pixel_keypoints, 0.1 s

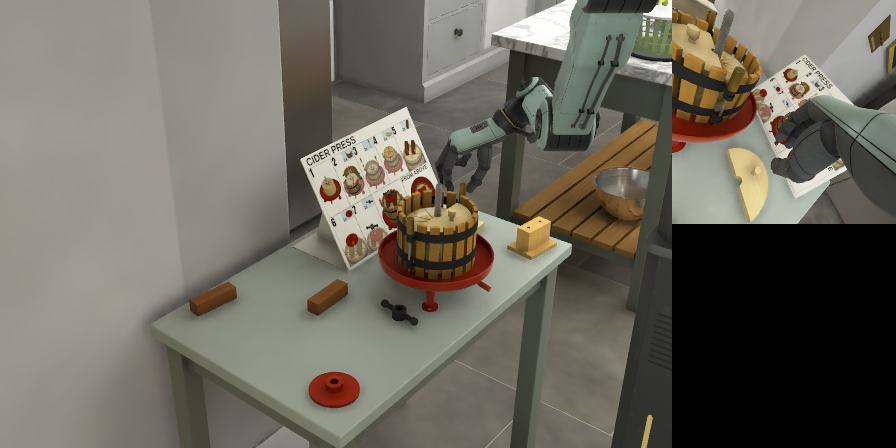R 288 -91 2044, -16 86 48, -99 -13 -10, 28, tips 19 33 149, 31 79 150, 8 80 150, -13 48 80. Base. Camera 1072, -2 -87 -49

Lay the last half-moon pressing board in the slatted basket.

R633383505633454505610450505t500500500i500500500m500500500r500500500 B500500500
